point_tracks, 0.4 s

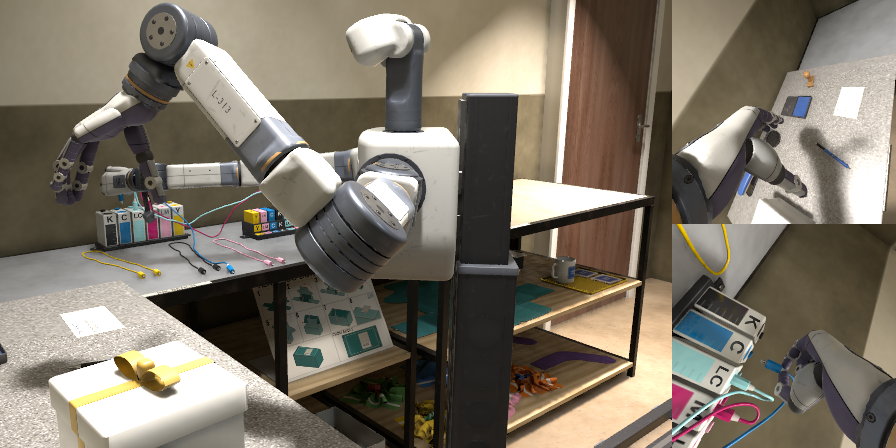R -611 -98 1774, -23 0 97, -97 5 -23, 0, tips 17 37 106, 19 53 108, 7 45 63, -10 43 56, -22 42 51. L -291 -39 829, 0 98 22, 99 2 -11, 96, tips 15 12 123, 21 -106 124, 4 -106 125, -13 -107 122, -28 -104 102. Base. Camera 458, 0 -98 -22
0: (113.5, 185.8, 1.657)
1: (122.2, 188.0, 1.776)
2: (114.7, 188.2, 1.771)
3: (0.017, 0.037, 0.106)
4: (0.019, 0.053, 0.108)
5: (0.007, 0.045, 0.063)
6: (-0.010, 0.043, 0.056)
7: (-0.022, 0.042, 0.051)
10: (107.3, 100.6, 0.803)
11: (157.1, 194.0, 0.823)
12: (73.2, 192.4, 0.836)
13: (0.015, 0.012, 0.123)
14: (0.021, -0.106, 0.124)
15: (0.004, -0.106, 0.125)
16: (-0.013, -0.107, 0.122)
17: (-0.028, -0.104, 0.102)
base: (0.000, 0.000, 0.000)

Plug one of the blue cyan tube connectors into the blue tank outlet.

0: (113.5, 187.5, 1.657)
1: (122.2, 189.1, 1.776)
2: (114.7, 189.3, 1.771)
3: (0.018, 0.042, 0.104)
4: (0.020, 0.048, 0.105)
10: (107.6, 100.6, 0.803)
11: (157.3, 194.0, 0.823)
12: (73.4, 192.4, 0.836)
